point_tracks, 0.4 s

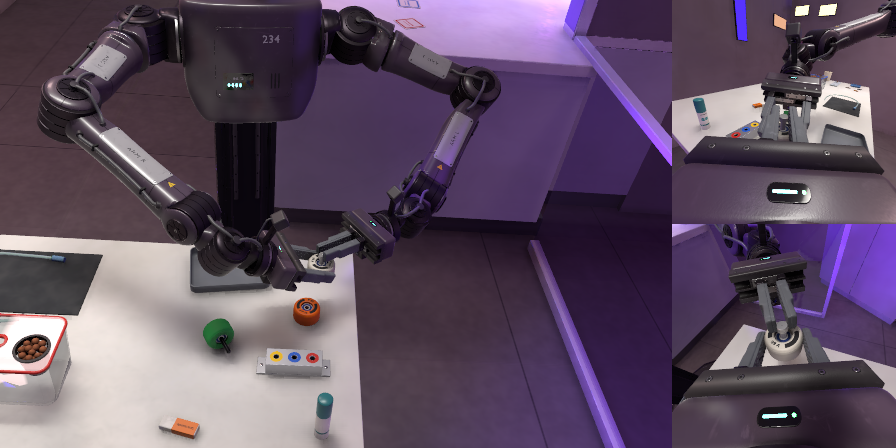R -28 79 1143, 76 16 63, 43 60 -67, 51. L -18 50 1126, -81 30 -50, -58 -55 60, 12. Camera 901, 9 -77 -63
0: (266.4, 257.4, 1.068)
1: (312.2, 253.3, 1.167)
2: (327.8, 277.9, 1.120)
10: (375.8, 230.3, 1.186)
11: (320.3, 245.3, 1.135)
12: (330.0, 255.3, 1.116)

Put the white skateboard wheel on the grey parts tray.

0: (266.3, 257.3, 1.068)
1: (313.2, 254.9, 1.164)
2: (326.6, 276.0, 1.123)
10: (374.7, 234.3, 1.193)
11: (321.3, 251.2, 1.138)
12: (327.4, 257.6, 1.126)
